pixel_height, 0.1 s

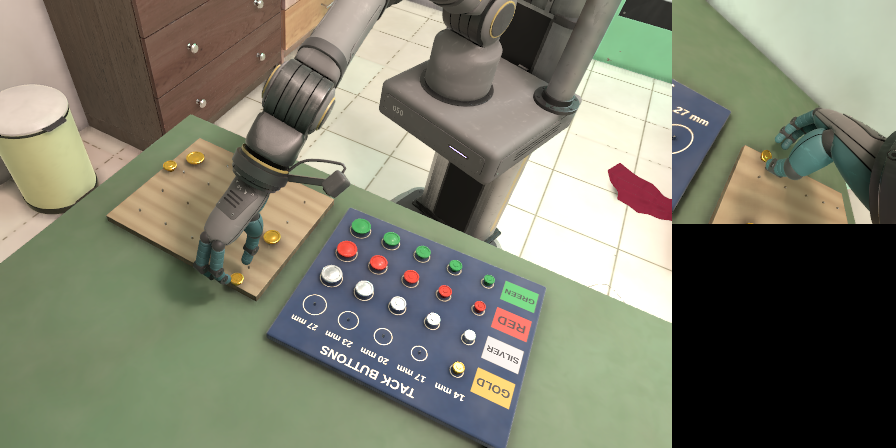R -86 506 365, -2 100 -3, -71 -3 -70, 24, tips 12 21 105, 20 58 105, 6 58 105. Base. Camera 553, 6 75 65, 100 -7 0

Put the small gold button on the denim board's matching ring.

R235266045500500500499t500500500i500500500m500500500 B500500500
